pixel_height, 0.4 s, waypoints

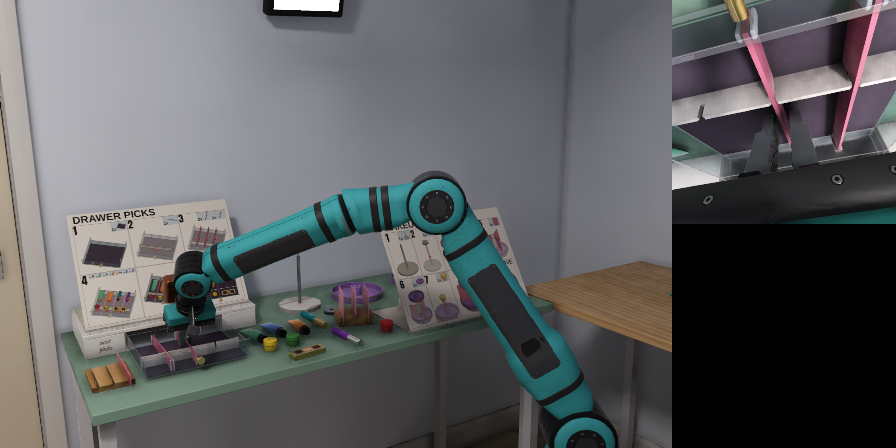R -374 584 1470, -23 87 43, -88 1 -48, 13. Base. Camera 618, 0 20 98, 100 2 0

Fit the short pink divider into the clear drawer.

R184324078501500501500 B500500500
